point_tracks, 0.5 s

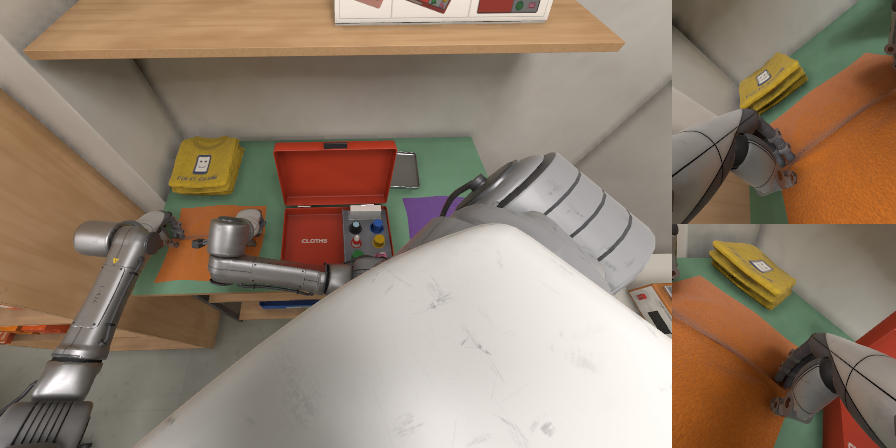R -250 38 784, 0 52 86, -3 -86 52, 22, tips 15 29 134, 25 68 135, 7 66 135, -11 44 71. L -481 43 781, 0 51 86, 4 86 -51, 12, tips 16 -33 135, 26 -60 136, 7 -62 135, -11 -43 71. Base. Head -40 60. Camera 712, 0 -51 -86
0: (240.3, 213.9, 0.682)
1: (251.7, 241.7, 0.774)
2: (253.5, 229.5, 0.795)
3: (0.015, 0.029, 0.134)
4: (0.025, 0.068, 0.135)
5: (0.007, 0.066, 0.135)
6: (-0.011, 0.044, 0.071)
10: (151.6, 215.9, 0.678)
11: (174.3, 241.9, 0.772)
12: (177.2, 232.5, 0.789)
13: (0.016, -0.033, 0.135)
14: (0.026, -0.060, 0.136)
15: (0.007, -0.062, 0.135)
16: (-0.011, -0.043, 0.071)
base: (0.000, 0.000, 0.000)
head: (-0.695, 1.040)

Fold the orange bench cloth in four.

0: (240.9, 214.8, 0.687)
1: (252.5, 240.9, 0.781)
2: (254.0, 231.5, 0.798)
3: (0.015, 0.031, 0.135)
4: (0.025, 0.060, 0.136)
5: (0.007, 0.058, 0.135)
10: (152.8, 216.9, 0.682)
11: (175.8, 240.9, 0.780)
12: (177.6, 235.0, 0.790)
13: (0.016, -0.036, 0.134)
14: (0.026, -0.051, 0.134)
15: (0.007, -0.052, 0.135)
16: (-0.011, -0.043, 0.072)
